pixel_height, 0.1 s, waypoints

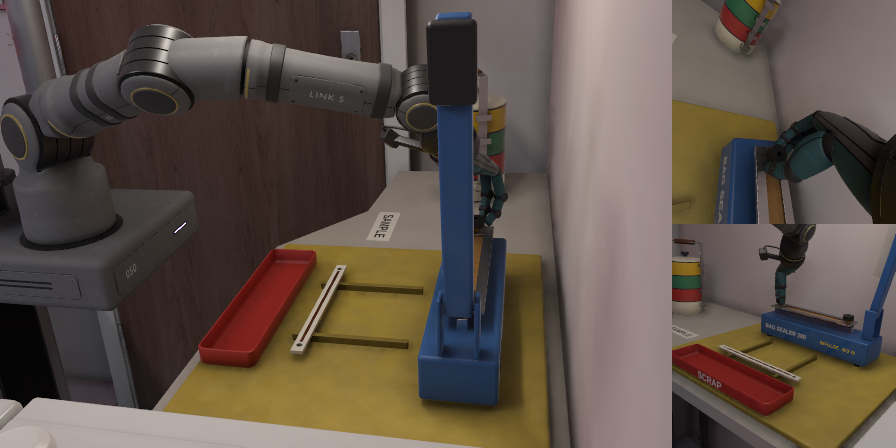R 169 375 885, 0 100 0, 82 1 58, 22, tips 13 22 105, 18 57 106, 3 55 105. Base. Camera 491, -3 39 92, 100 7 0

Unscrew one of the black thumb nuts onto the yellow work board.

R474219114500584500504t501498500i500503500m500503500 B500500500
